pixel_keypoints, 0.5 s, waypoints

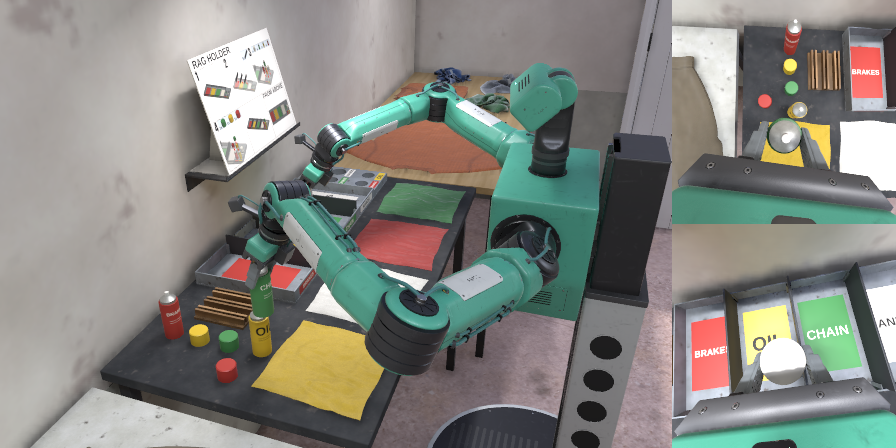R -97 -84 1780, -44 69 57, 36 -45 82, 53. L -156 105 1238, -32 72 62, 51 -42 75, 44. Base. Camera 922, -3 -88 -47

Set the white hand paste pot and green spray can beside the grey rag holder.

R483410500462463502471449498 L438513500431565498414585502 B499345499
